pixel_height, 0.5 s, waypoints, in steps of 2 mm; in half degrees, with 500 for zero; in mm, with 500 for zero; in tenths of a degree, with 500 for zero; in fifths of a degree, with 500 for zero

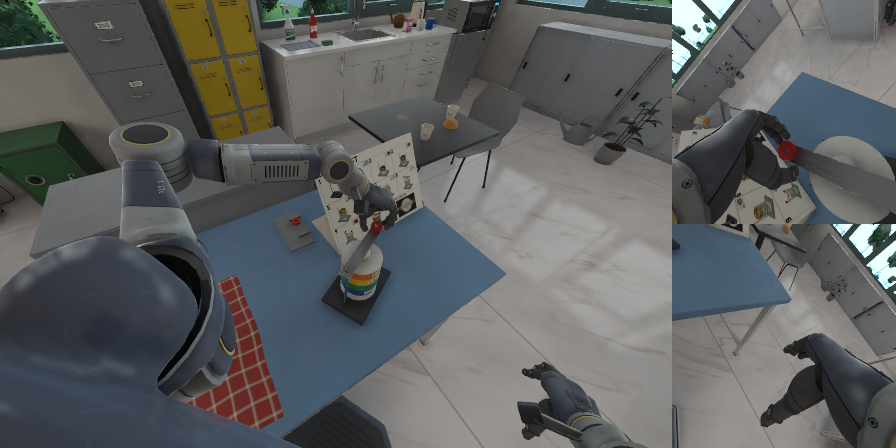R 392 609 65, 0 100 0, 49 0 87, 96, tips 15 -12 123, 21 102 125, 4 107 125, -12 107 122, -28 105 102. L 106 491 434, -1 100 0, -97 -1 -26, 42, tips 15 -19 124, 24 -76 126, 6 -76 126, -10 -40 66, -22 -39 59. Base. Head 30 48. Camera 1511, 0 75 67, 100 0 0

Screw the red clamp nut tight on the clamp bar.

R529399451t500500500i500504498m500500500r500500500l500500499 L376225510500421499501t500499500r500500500l501500499 B500500500
